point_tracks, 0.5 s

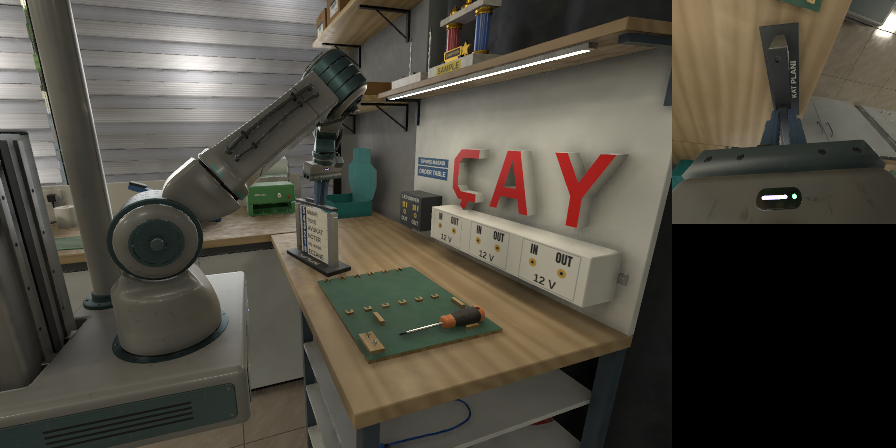R -51 -76 1027, -10 91 41, -82 16 -55, 11. Base. Camera 1285, -2 -97 -25
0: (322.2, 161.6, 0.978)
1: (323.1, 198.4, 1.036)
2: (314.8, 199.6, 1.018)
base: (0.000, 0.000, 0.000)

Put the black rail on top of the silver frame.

0: (322.0, 163.9, 0.979)
1: (321.5, 200.8, 1.033)
2: (316.1, 201.6, 1.022)
